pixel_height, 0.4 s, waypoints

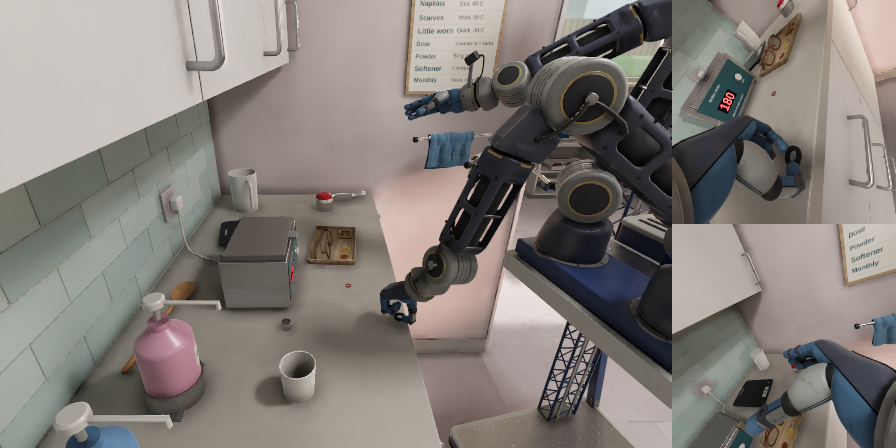R 187 146 920, -93 36 -10, -8 8 99, 81, tips 13 -10 103, 18 89 104, 3 90 105, -11 90 102. L 133 548 647, 0 100 0, 74 0 -67, 11, tips 14 -20 91, 15 -51 92, 5 -37 56, -8 -35 50. Camera 562, 0 44 90, 100 0 0

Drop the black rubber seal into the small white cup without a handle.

R413109415500500500500 L389314035501497506497t500499499i500504498m500500500r500500500
